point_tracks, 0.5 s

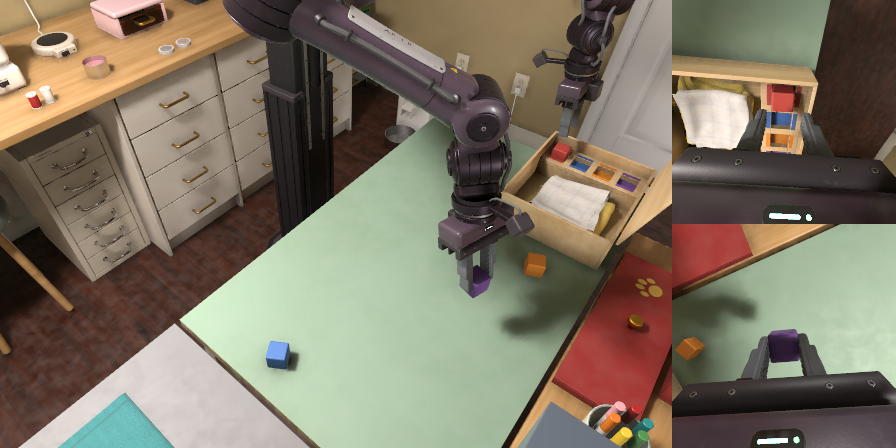R 225 85 767, 16 83 53, -84 39 -36, 33. L 527 -221 1086, 12 75 65, 65 -55 52, 41. Base. Camera 759, -1 -70 -72
0: (475.3, 212.6, 0.704)
1: (487.7, 268.9, 0.777)
2: (463.3, 283.3, 0.758)
10: (579.2, 74.7, 1.008)
11: (573.1, 119.3, 1.102)
12: (562.4, 131.3, 1.070)
base: (0.000, 0.000, 0.000)

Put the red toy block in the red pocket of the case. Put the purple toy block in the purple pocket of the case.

0: (476.7, 197.6, 0.725)
1: (480.7, 259.1, 0.790)
2: (470.8, 263.7, 0.784)
10: (569.1, 57.4, 1.018)
11: (563.9, 103.3, 1.111)
12: (551.5, 114.1, 1.081)
